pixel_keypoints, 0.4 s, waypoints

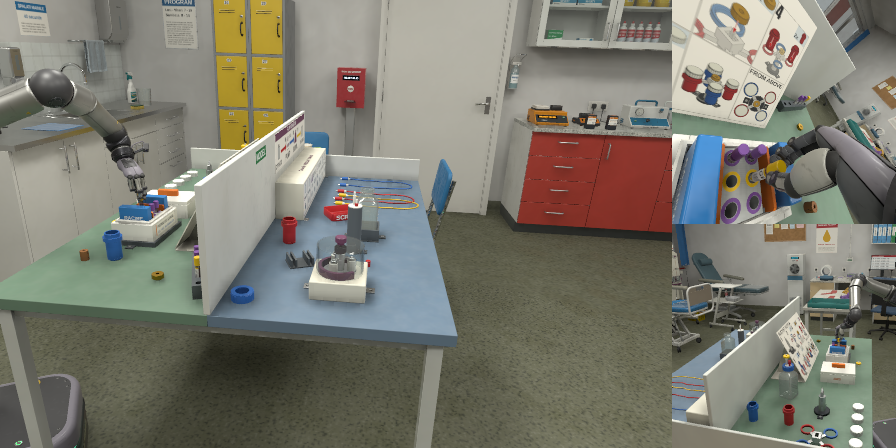R -590 -85 1422, 3 93 36, 64 26 -73, 8, tips 12 27 105, 20 47 106, 5 49 105, -9 36 47. Base. Camera 560, 3 -94 -34

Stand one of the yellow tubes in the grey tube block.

R299404502304461500307463505t504516495i497488495m500496498r500499500 B500500500
